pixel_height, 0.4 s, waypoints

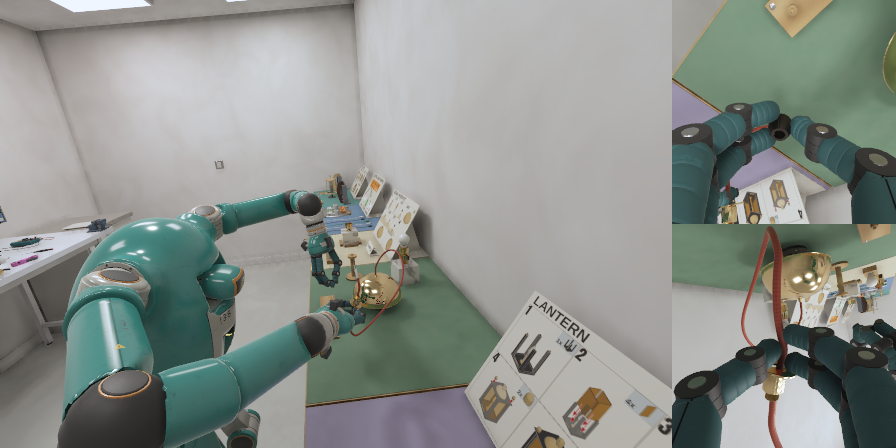R -3 442 664, 36 36 86, -90 -12 43, 1, tips 0 -10 147, 12 8 148, -12 7 147. L -54 431 808, 19 96 -21, 67 3 74, 8, tips 0 13 145, 12 -11 146, -12 -13 147. Base. Camera 643, -3 30 95, 100 10 0

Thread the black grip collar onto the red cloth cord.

R350309201500500500499t500507497i500493497m500494498 L335255300493475499492t500495498i500503499m500505498
